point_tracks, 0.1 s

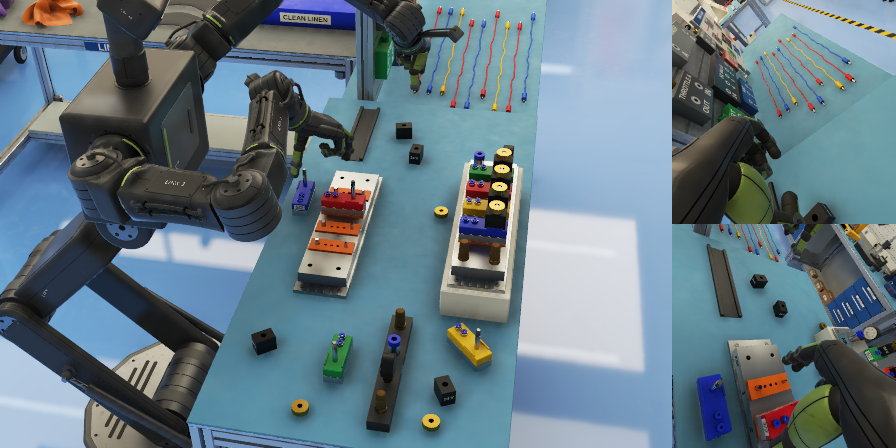R -31 -120 1767, 2 80 61, 83 -36 44, 96, tips 15 -11 123, 24 105 125, 6 105 125, -10 40 66, -21 39 60. L 183 -315 1995, 4 77 64, -24 63 -74, 24, tips 17 -20 106, 16 -74 107, 7 -44 74, -10 -40 66, -21 -39 60. Base. Camera 1122, -3 -79 -62
0: (316.9, 107.9, 1.695)
1: (294.0, 171.3, 1.742)
2: (343.4, 151.9, 1.793)
3: (0.015, -0.011, 0.123)
4: (0.024, 0.105, 0.125)
5: (0.006, 0.105, 0.125)
6: (-0.010, 0.040, 0.066)
7: (-0.021, 0.039, 0.060)
10: (419.1, 31.4, 1.919)
11: (416.3, 85.6, 1.979)
12: (419.6, 75.4, 2.012)
13: (0.017, -0.020, 0.106)
14: (0.016, -0.074, 0.107)
15: (0.007, -0.044, 0.074)
16: (-0.010, -0.040, 0.066)
17: (-0.021, -0.039, 0.060)
base: (0.000, 0.000, 0.000)

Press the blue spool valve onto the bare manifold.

0: (307.9, 107.9, 1.712)
1: (292.2, 174.5, 1.749)
2: (328.3, 147.5, 1.821)
6: (-0.010, 0.040, 0.065)
7: (-0.021, 0.039, 0.059)
10: (419.2, 31.2, 1.919)
11: (416.3, 85.5, 1.979)
12: (419.7, 75.3, 2.012)
17: (-0.021, -0.039, 0.059)
